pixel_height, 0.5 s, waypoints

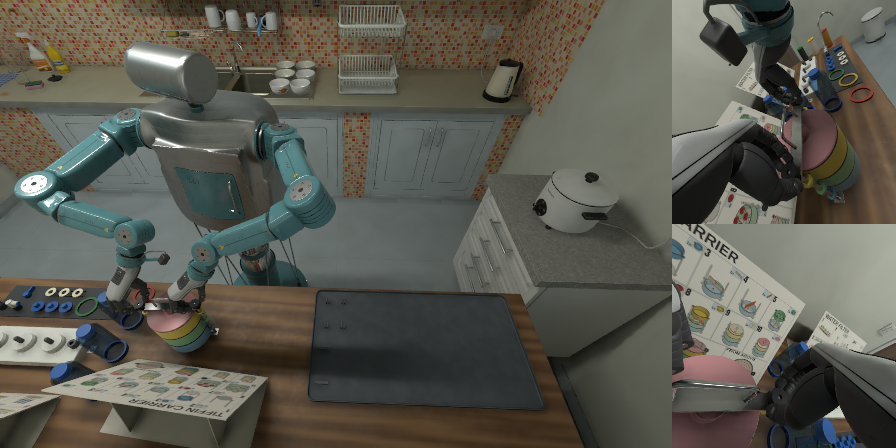R -563 781 403, 0 100 -1, -55 -1 -83, 23, tips 14 27 124, 21 65 125, 4 66 125. L -407 782 409, 0 100 1, 84 0 54, 23, tips 16 -28 124, 22 -66 125, 4 -65 125. Base. Camera 991, 0 74 67, 100 0 0

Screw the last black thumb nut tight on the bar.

R138302209501427501508t500497500i500505500m500505500 L193301209500427500508t500503500i500495500m500495500 B500500500
